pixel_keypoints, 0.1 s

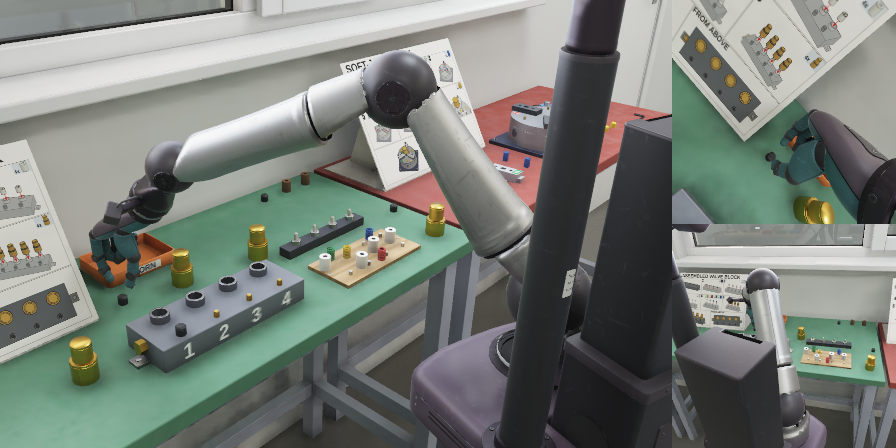R -351 86 1142, -2 90 44, -91 -20 37, 14, tips 15 26 124, 15 67 126, 6 44 74, -10 40 66, -22 39 59. Base. Camera 644, 2 -90 -44

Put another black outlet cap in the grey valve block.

R277490507t500499500i500500500m500500500r500500500l501500500 B500500500
